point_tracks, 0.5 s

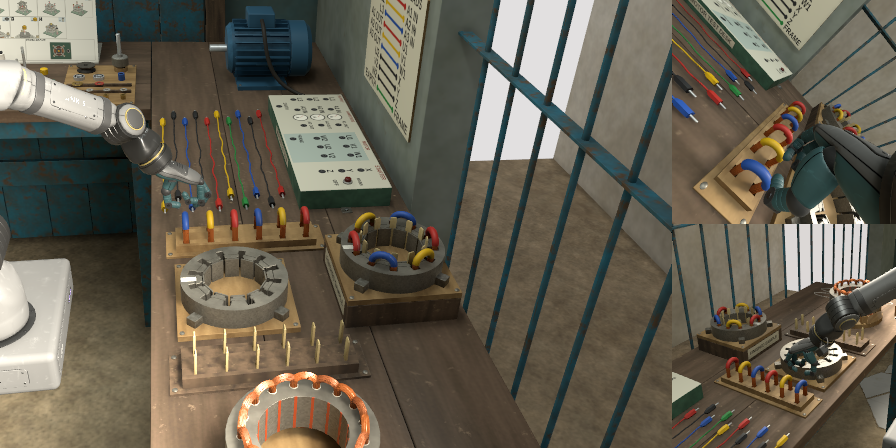R -289 -29 1412, -8 84 53, 98 -5 21, 12, tips 14 22 91, 15 57 91, 5 37 62. Base. Camera 1637, 7 -84 -53
0: (183.8, 152.8, 1.348)
1: (177.6, 208.5, 1.409)
2: (194.1, 207.8, 1.415)
3: (0.014, 0.022, 0.091)
4: (0.015, 0.057, 0.091)
5: (0.005, 0.037, 0.062)
base: (0.000, 0.000, 0.000)

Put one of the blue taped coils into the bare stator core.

0: (183.6, 158.4, 1.361)
1: (178.2, 213.4, 1.421)
2: (193.2, 212.8, 1.427)
3: (0.014, 0.025, 0.091)
4: (0.015, 0.054, 0.091)
